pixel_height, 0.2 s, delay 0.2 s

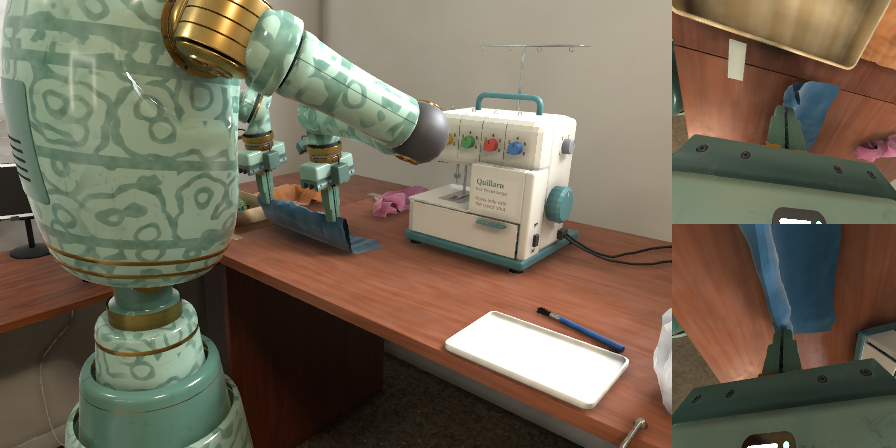R -6 332 1089, 11 99 9, 66 -14 74, 2. L -157 332 1225, 10 99 10, 66 -14 74, 2. Base. Camera 416, 0 31 95, 100 0 0

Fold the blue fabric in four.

R321238041507500493502 L256218040508500492502
